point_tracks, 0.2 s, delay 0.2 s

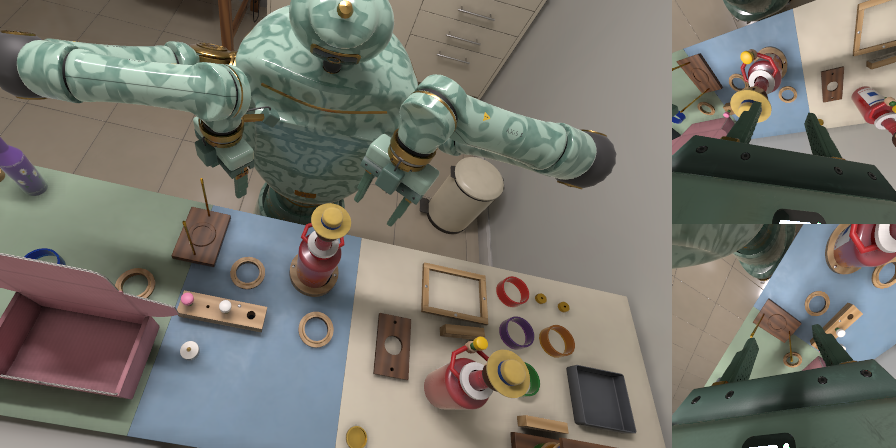R -208 -93 726, -18 47 86, 65 72 -25, 76. L 73 -31 671, -30 59 75, 79 59 -16, 62. Base. Camera 1678, 18 -48 -86
0: (222.0, 132.7, 0.622)
1: (212.6, 158.0, 0.738)
2: (241.4, 192.3, 0.714)
10: (405.2, 156.7, 0.581)
11: (394.6, 219.2, 0.665)
12: (357.5, 192.3, 0.678)
base: (0.000, 0.000, 0.000)

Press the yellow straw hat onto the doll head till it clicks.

0: (221.8, 132.9, 0.622)
1: (212.3, 158.1, 0.738)
2: (241.1, 192.4, 0.714)
10: (423.5, 166.4, 0.598)
11: (411.4, 226.0, 0.682)
12: (374.8, 199.8, 0.695)
